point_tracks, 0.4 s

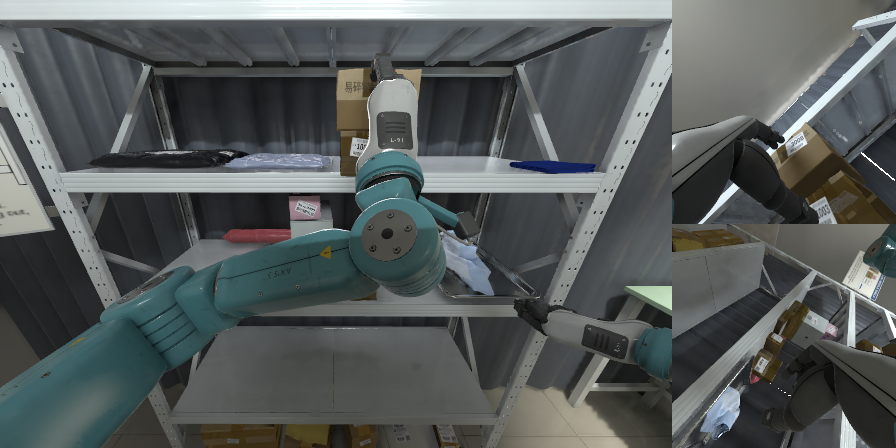R 399 163 439, 25 -10 96, -97 -10 24, 32, tips 15 14 125, 15 79 125, 7 43 74. L 64 -150 326, -2 -39 92, -1 92 39, 96, tips 15 10 123, 21 -104 125, 4 -104 125. Base. Head 0 22. Camera 426, 0 -93 -37
0: (590.4, 344.3, 0.323)
1: (554.5, 308.6, 0.433)
2: (523.1, 303.7, 0.445)
3: (0.015, 0.014, 0.125)
4: (0.015, 0.079, 0.125)
5: (0.007, 0.043, 0.074)
10: (404.6, 115.6, 0.216)
11: (376.0, 161.1, 0.349)
12: (382.5, 73.1, 0.304)
13: (0.015, 0.010, 0.123)
14: (0.021, -0.104, 0.125)
15: (0.004, -0.104, 0.125)
base: (0.000, 0.000, 0.000)
head: (0.002, 0.379)

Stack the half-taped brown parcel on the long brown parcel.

0: (590.2, 343.9, 0.324)
1: (554.4, 308.4, 0.433)
2: (523.0, 303.4, 0.445)
10: (394.5, 132.5, 0.258)
11: (371.6, 166.6, 0.392)
12: (376.9, 90.1, 0.346)
15: (0.004, -0.105, 0.125)
